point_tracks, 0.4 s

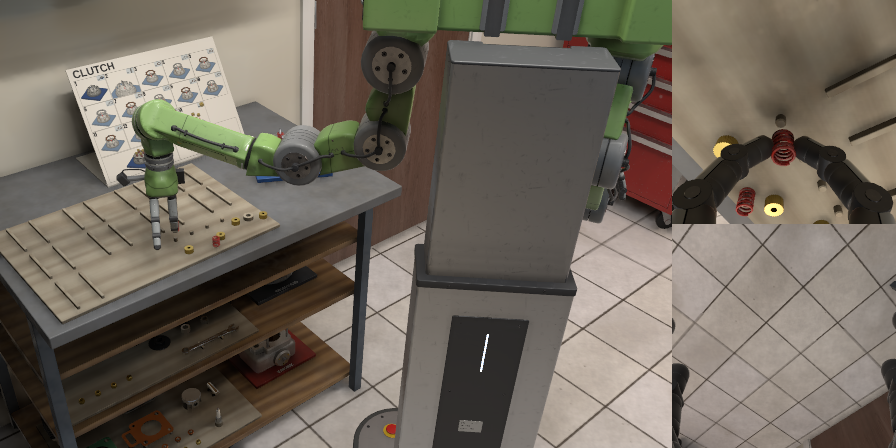R 604 -83 1769, -3 83 55, -100 -6 3, 126, tips 18 -74 147, 18 74 147, -18 74 147, -18 -74 147. L -377 0 1645, -4 83 55, -20 -55 81, 126, tips 18 102 129, 18 -104 128, -18 -14 147, -18 14 148. Base. Camera 976, 3 -83 -55
0: (599.7, 143.5, 1.703)
1: (619.2, 190.1, 1.767)
2: (557.4, 186.7, 1.772)
3: (0.018, -0.074, 0.147)
4: (0.018, 0.074, 0.147)
5: (-0.018, 0.074, 0.147)
6: (-0.018, -0.074, 0.147)
10: (160.0, 175.9, 1.579)
11: (164.5, 205.5, 1.704)
12: (165.7, 241.6, 1.585)
13: (0.018, 0.102, 0.129)
14: (0.018, -0.104, 0.128)
15: (-0.018, -0.014, 0.147)
16: (-0.018, 0.014, 0.148)
base: (0.000, 0.000, 0.000)

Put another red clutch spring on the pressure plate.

0: (599.8, 143.5, 1.703)
1: (619.2, 190.2, 1.767)
2: (557.4, 186.6, 1.772)
10: (181.7, 154.0, 1.617)
11: (180.4, 184.9, 1.740)
12: (192.2, 217.6, 1.626)
14: (0.018, -0.105, 0.126)
15: (-0.018, -0.002, 0.143)
16: (-0.018, 0.002, 0.143)
